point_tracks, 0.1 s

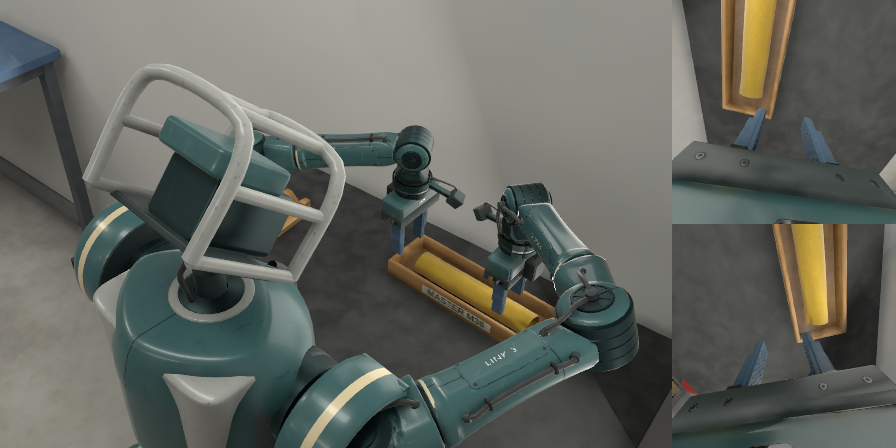R 295 124 1270, 2 74 67, 68 -50 54, 50. L 135 28 1384, 2 74 67, -68 50 -53, 50. Base. Camera 1050, 1 -77 -64
0: (517.0, 244.7, 1.190)
1: (495.7, 306.9, 1.251)
2: (518.2, 284.3, 1.289)
10: (410.7, 188.1, 1.303)
11: (395.5, 247.4, 1.365)
12: (419.1, 228.3, 1.402)
base: (0.000, 0.000, 0.000)

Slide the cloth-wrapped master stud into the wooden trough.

done
